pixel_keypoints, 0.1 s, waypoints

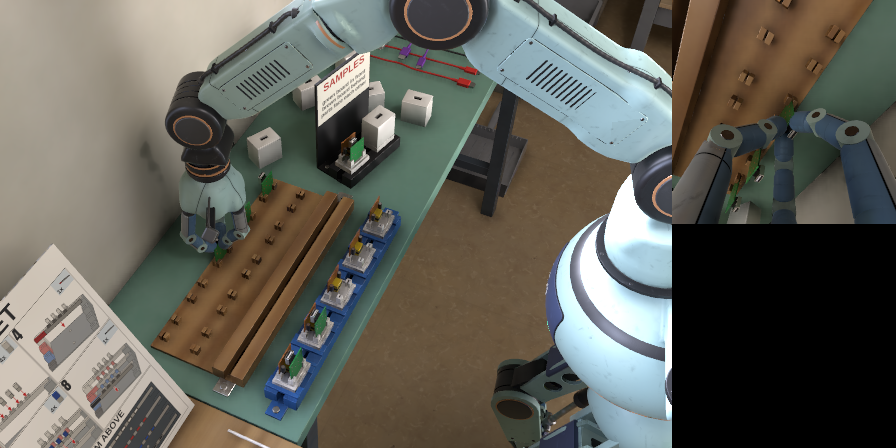R -171 23 1268, 0 65 76, -90 -33 28, 7, tips 0 -6 146, 13 7 145, -12 7 146. Base. Camera 1031, 0 -65 -76

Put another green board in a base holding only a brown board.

R375435497390522498377515497t500515490i479488487m521487486 B500500500
